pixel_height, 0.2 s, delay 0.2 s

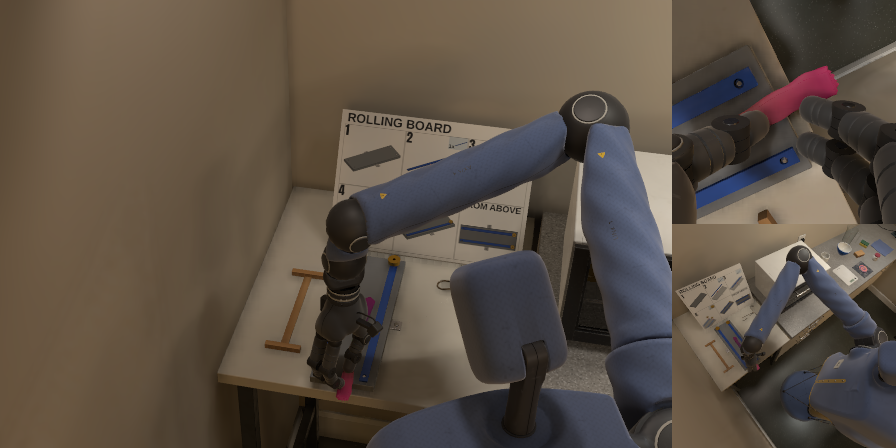R 9 1484 1384, -2 100 -7, -67 -7 -74, 21, tips 0 -23 176, 15 21 178, -15 21 178. Base. Camera 1527, 0 63 78, 100 0 0

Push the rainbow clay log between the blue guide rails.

R339372040524500495501t500499500i500500500m500501500
